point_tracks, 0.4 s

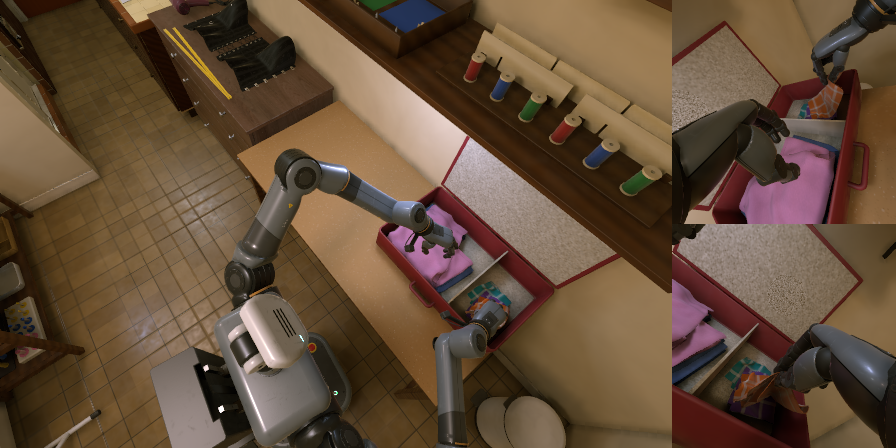R 472 277 1033, 29 23 93, 74 -67 -7, 0, tips 15 37 125, 24 49 124, 6 48 125, -14 43 57. L 327 92 1060, 9 51 86, -99 -6 14, 44, tips 17 -16 124, 26 -77 125, 6 -77 124, -13 -41 67. Base. Camera 1218, 0 -47 -88
0: (489.2, 310.8, 0.922)
1: (481.4, 312.2, 1.034)
2: (486.2, 308.1, 1.032)
3: (0.015, 0.037, 0.125)
4: (0.024, 0.049, 0.124)
5: (0.006, 0.048, 0.125)
6: (-0.014, 0.043, 0.057)
10: (442.5, 233.5, 0.957)
11: (425.4, 250.4, 1.065)
12: (445.7, 251.9, 1.055)
13: (0.017, -0.016, 0.124)
14: (0.026, -0.077, 0.125)
15: (0.006, -0.077, 0.124)
16: (-0.013, -0.041, 0.067)
base: (0.000, 0.000, 0.000)

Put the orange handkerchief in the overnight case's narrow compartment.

0: (484.7, 313.7, 0.934)
1: (475.7, 316.4, 1.045)
2: (480.4, 312.4, 1.045)
3: (0.019, 0.060, 0.117)
4: (0.023, 0.039, 0.120)
5: (0.006, 0.040, 0.120)
10: (442.5, 233.5, 0.957)
11: (425.4, 250.3, 1.065)
12: (445.7, 251.9, 1.055)
